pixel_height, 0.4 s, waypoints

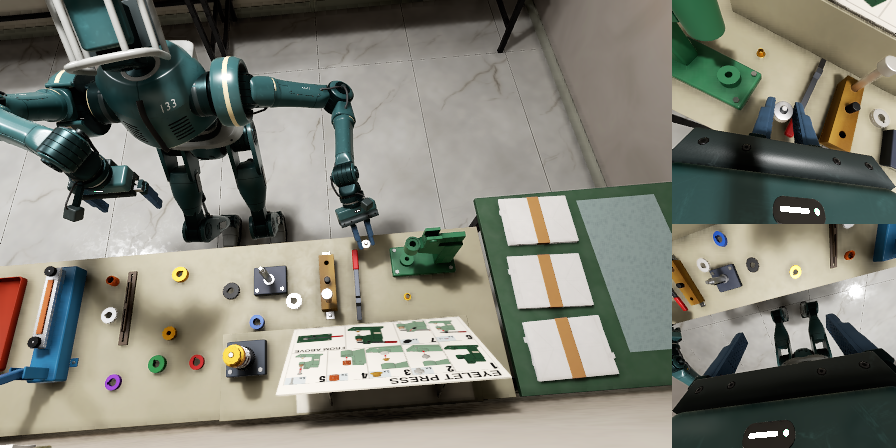R -486 741 374, 0 100 0, -100 0 -6, 110. L 38 1058 394, 27 64 -72, -94 0 -35, 25. Base. Camera 1159, -4 92 39, 100 5 0

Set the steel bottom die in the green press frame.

R129203418 L394242081499477500494 B500500500
